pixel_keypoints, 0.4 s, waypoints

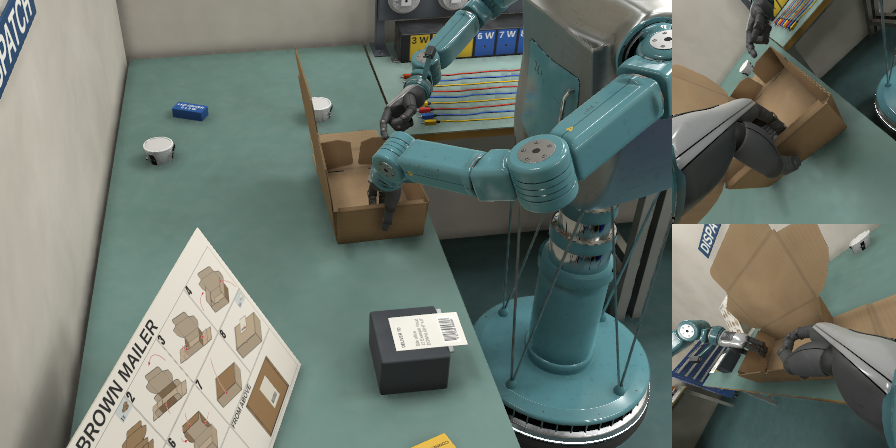R 166 -201 1762, 29 70 -66, -94 35 -4, 0, tips 33 78 94, 29 110 121, 6 40 64. L 92 -11 1616, -4 84 54, 21 54 -82, 28, tips 15 -26 124, 21 -68 125, 4 -69 125. Base. Camera 1753, -1 -81 -59

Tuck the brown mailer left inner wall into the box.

R552319519574364520565369520t501500501i500500500m500500500 L550412500548502498542480501t500501501i500499501m500500500 B500500500
